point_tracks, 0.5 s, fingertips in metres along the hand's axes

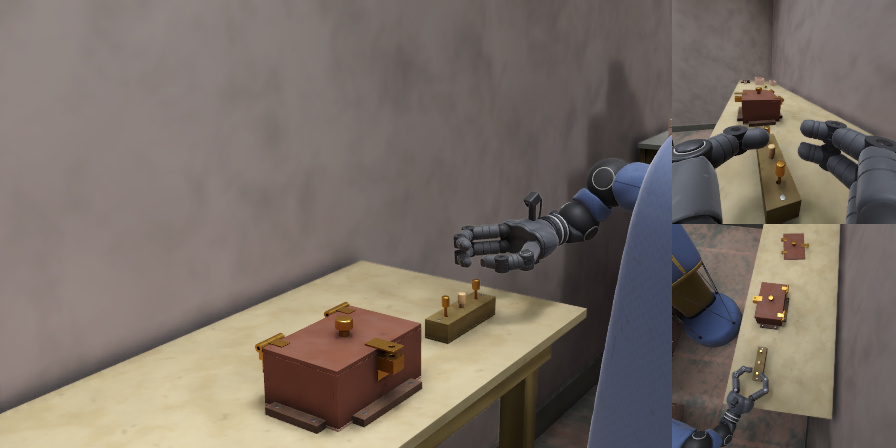R 235 60 1484, -82 25 -51, -56 -21 80, 34, tips 0 -29 159, 15 28 160, -15 28 160. Base. Camera 562, -2 -96 -26
0: (522.3, 240.0, 1.545)
1: (483.2, 261.8, 1.462)
2: (461.4, 254.1, 1.506)
3 thumb: (0.000, -0.029, 0.159)
4 index: (0.015, 0.028, 0.160)
5 middle: (-0.015, 0.028, 0.160)
base: (0.000, 0.000, 0.000)

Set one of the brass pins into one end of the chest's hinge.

0: (523.8, 259.5, 1.552)
1: (482.5, 281.1, 1.473)
2: (464.8, 274.5, 1.509)
3 thumb: (0.000, -0.024, 0.159)
4 index: (0.015, 0.023, 0.160)
5 middle: (-0.015, 0.023, 0.160)
